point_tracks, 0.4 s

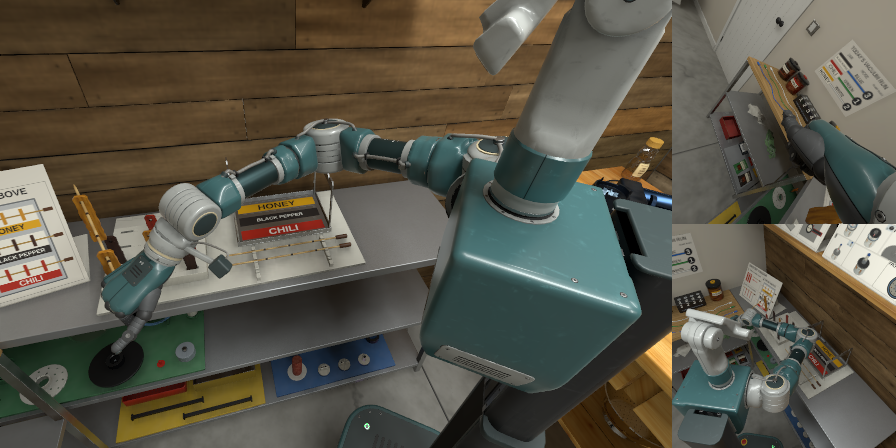R -333 172 603, -27 74 62, -60 38 -71, 0, tips 54 100 78, 23 47 56, 5 45 53, -12 42 47, -29 43 48. Base. Camera 760, 7 -74 -67
0: (133.1, 279.2, 0.529)
1: (144.5, 320.9, 0.610)
2: (132.9, 327.8, 0.596)
3: (0.054, 0.100, 0.078)
4: (0.023, 0.047, 0.056)
5: (0.005, 0.045, 0.053)
6: (-0.012, 0.042, 0.047)
7: (-0.029, 0.043, 0.048)
base: (0.000, 0.000, 0.000)

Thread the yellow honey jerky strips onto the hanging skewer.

0: (168.6, 293.0, 0.520)
1: (176.0, 332.8, 0.603)
2: (165.8, 340.9, 0.588)
4: (0.023, 0.049, 0.055)
5: (0.005, 0.047, 0.053)
6: (-0.012, 0.043, 0.046)
7: (-0.029, 0.044, 0.048)
